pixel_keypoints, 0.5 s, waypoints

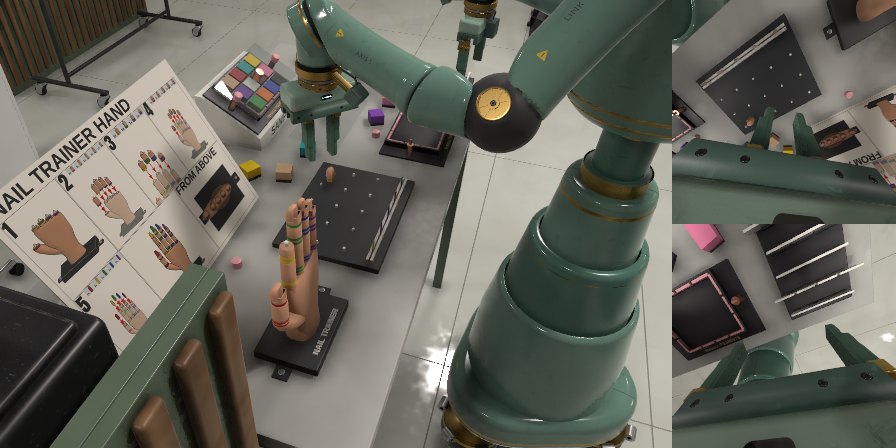R 306 -365 1294, -1 75 67, 49 -58 65, 110. L -24 -121 916, 0 75 66, -89 30 -33, 28. Base. Camera 693, 1 -75 -67

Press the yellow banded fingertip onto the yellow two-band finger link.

R640185500 L495316681486406663502390671 B500500500
